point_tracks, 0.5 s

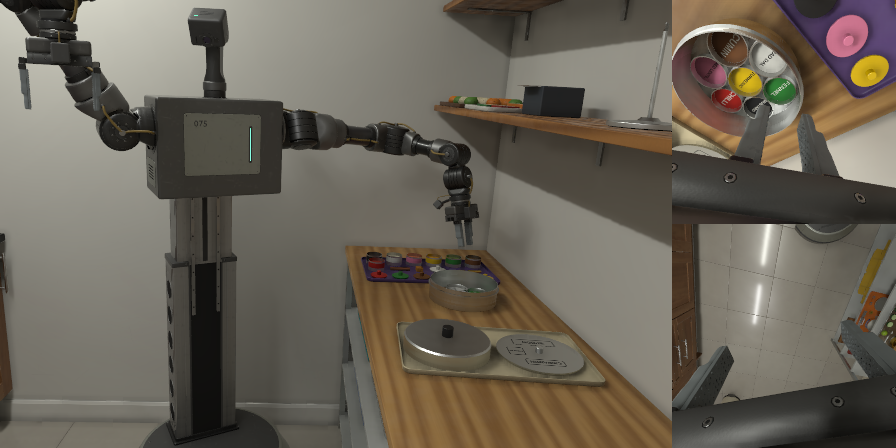R -539 -237 1070, -5 97 24, 88 -7 47, 110. L 419 59 1759, 12 99 0, 81 -10 58, 30. Base. Camera 624, 5 -97 -24
0: (57.5, 38.9, 1.041)
1: (24.2, 101.8, 1.039)
2: (97.8, 103.8, 1.101)
10: (460.0, 204.5, 1.759)
11: (469.4, 240.3, 1.774)
12: (459.1, 242.1, 1.745)
base: (0.000, 0.000, 0.000)

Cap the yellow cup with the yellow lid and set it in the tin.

0: (57.4, 38.8, 1.041)
1: (24.1, 101.6, 1.039)
2: (97.7, 103.7, 1.100)
10: (476.0, 209.0, 1.820)
11: (485.6, 242.1, 1.849)
12: (481.3, 245.2, 1.808)
